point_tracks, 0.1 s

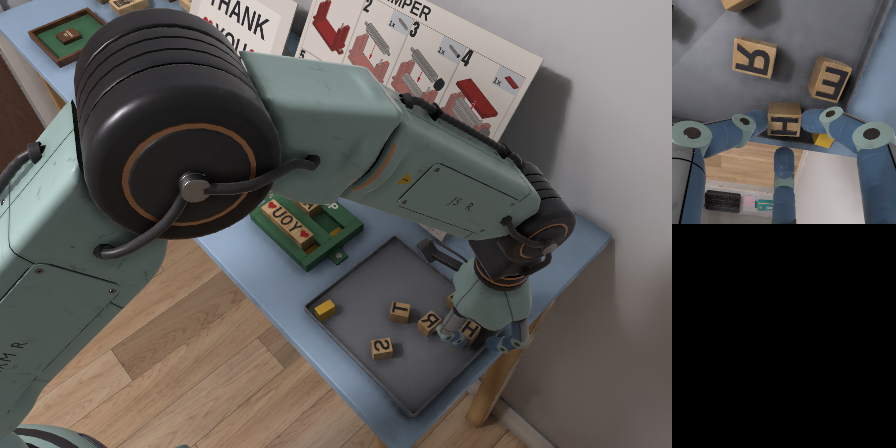R 187 144 716, 3 62 79, 92 -32 22, 31, tips 0 -23 146, 20 12 147, -20 12 146. Base. Camera 687, -3 -62 -79
0: (493.8, 282.9, 0.622)
1: (458.8, 337.6, 0.711)
2: (491.5, 323.7, 0.722)
3: (0.000, -0.023, 0.146)
4: (0.020, 0.012, 0.147)
5: (-0.020, 0.012, 0.146)
base: (0.000, 0.000, 0.000)

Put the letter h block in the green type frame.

0: (493.8, 282.9, 0.622)
1: (461.4, 336.5, 0.711)
2: (489.0, 324.8, 0.721)
3: (0.000, -0.019, 0.145)
4: (0.014, 0.009, 0.145)
5: (-0.015, 0.009, 0.144)
